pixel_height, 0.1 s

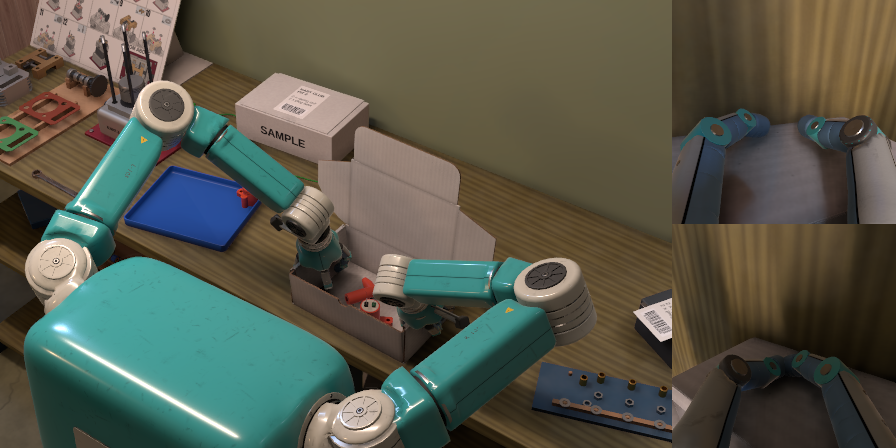R 157 1259 1235, 35 83 43, -91 41 -4, 12, tips 0 -5 122, 5 0 122, 0 20 119, -19 0 119. L -38 1271 1374, 11 93 34, -20 -32 93, 32, tips 0 23 123, 23 0 123, 0 -23 123, -22 0 123. Base. Camera 1296, -1 64 76, 100 1 0

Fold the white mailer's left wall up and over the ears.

R435318034500500499488t500508495i485500491m500497499r501500500 L324273016501500499499t500500500i498500500m500500500r500500500 B500500500
